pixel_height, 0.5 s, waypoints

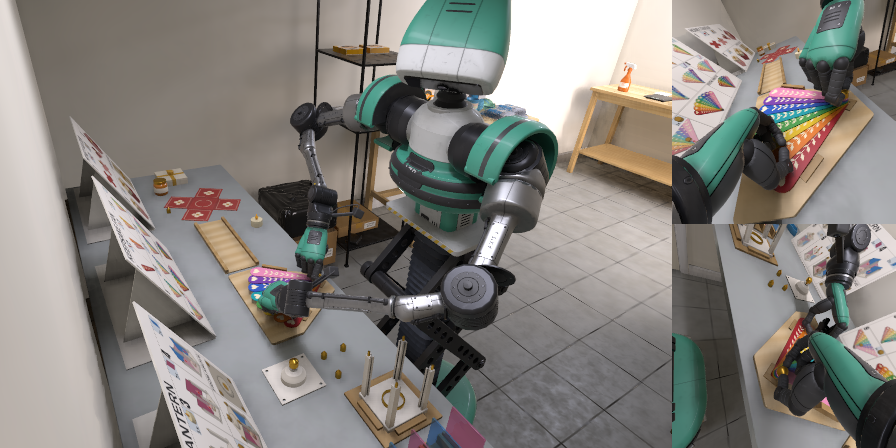R -9 722 979, 1 100 0, -19 0 -98, 3, tips 17 33 106, 18 59 108, 7 45 63, -10 42 56, -22 42 51. L -76 736 861, 12 94 33, 66 17 -73, 0, tips 17 -38 106, 19 -56 108, 6 -43 74, -10 -40 66, -21 -39 60. Base. Camera 747, 3 49 87, 100 -6 0

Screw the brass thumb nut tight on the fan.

R316278024500537500497t502511495i502488494m500500500r500501500l500500500 L287311008500500500501t499504502i500500500m500500499r500500500l501500499 B500500500
